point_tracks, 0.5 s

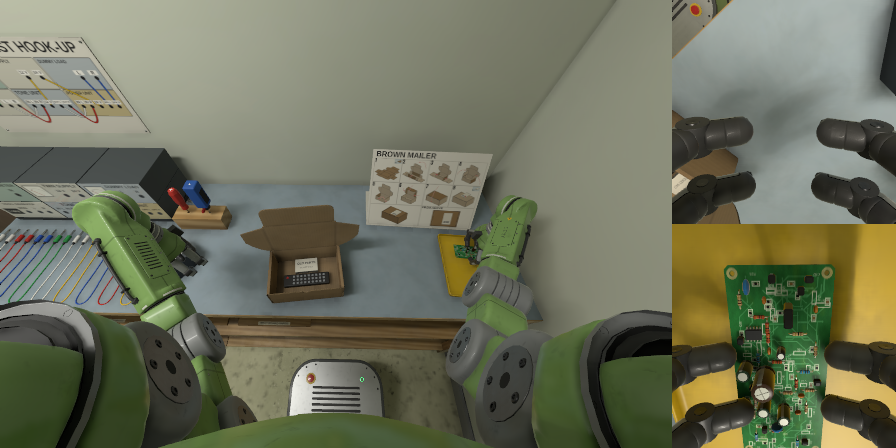R 505 109 851, 0 58 82, -12 81 -57, 48, tips 18 -34 132, 18 30 131, -18 30 131, -18 -26 129. L -410 105 665, 13 49 86, -77 -49 40, 34, tips 18 25 131, 18 -25 131, -18 -25 130, -18 25 130. Base. Camera 782, 0 -58 -81
0: (489.3, 235.1, 0.753)
1: (469.5, 244.5, 0.870)
2: (473.6, 260.8, 0.831)
3: (0.018, -0.034, 0.132)
4: (0.018, 0.030, 0.131)
5: (-0.018, 0.030, 0.131)
6: (-0.018, -0.026, 0.129)
10: (160.7, 241.8, 0.562)
11: (188.5, 254.2, 0.676)
12: (198.3, 264.6, 0.654)
13: (0.018, 0.025, 0.131)
14: (0.018, -0.025, 0.131)
15: (-0.018, -0.025, 0.130)
16: (-0.018, 0.025, 0.130)
base: (0.000, 0.000, 0.000)

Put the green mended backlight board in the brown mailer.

0: (492.3, 223.5, 0.687)
1: (471.0, 237.4, 0.800)
2: (474.7, 250.8, 0.769)
3: (0.018, -0.028, 0.129)
4: (0.018, 0.026, 0.129)
5: (-0.018, 0.027, 0.129)
6: (-0.018, -0.025, 0.128)
10: (160.9, 241.7, 0.562)
11: (188.6, 254.1, 0.676)
12: (198.5, 264.6, 0.654)
16: (-0.018, 0.025, 0.131)
